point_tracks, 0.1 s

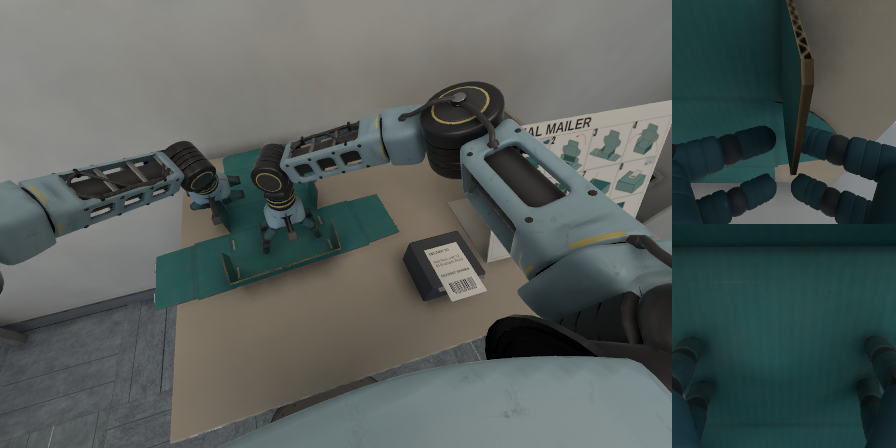R -113 29 659, 0 58 82, -94 29 -21, 112, tips 19 -65 131, 19 65 131, -19 65 131, -19 -65 131. L -299 -68 691, -17 15 97, -94 28 -21, 9, tips 19 12 109, 19 -13 109, -19 -13 109, -19 13 109. Base. Head -20 54. Camera 568, 0 -58 -81
0: (281.6, 203.7, 0.561)
1: (314.7, 226.9, 0.673)
2: (262.8, 242.6, 0.646)
3: (0.019, -0.065, 0.131)
4: (0.019, 0.065, 0.131)
5: (-0.019, 0.065, 0.131)
6: (-0.019, -0.065, 0.131)
10: (205.2, 182.8, 0.574)
11: (213.6, 198.1, 0.688)
12: (224.9, 195.2, 0.694)
13: (0.019, 0.012, 0.109)
14: (0.019, -0.013, 0.109)
15: (-0.019, -0.013, 0.109)
16: (-0.019, 0.013, 0.109)
base: (0.000, 0.000, 0.000)
head: (-0.349, 0.951)

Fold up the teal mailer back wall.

0: (282.8, 206.8, 0.570)
1: (313.0, 230.1, 0.680)
2: (266.8, 244.3, 0.655)
3: (0.019, -0.061, 0.132)
4: (0.019, 0.061, 0.133)
5: (-0.019, 0.062, 0.133)
6: (-0.019, -0.061, 0.133)
10: (205.3, 182.7, 0.576)
11: (215.4, 197.7, 0.690)
12: (223.3, 195.6, 0.695)
13: (0.019, 0.007, 0.109)
14: (0.019, -0.008, 0.109)
15: (-0.019, -0.008, 0.109)
16: (-0.019, 0.008, 0.109)
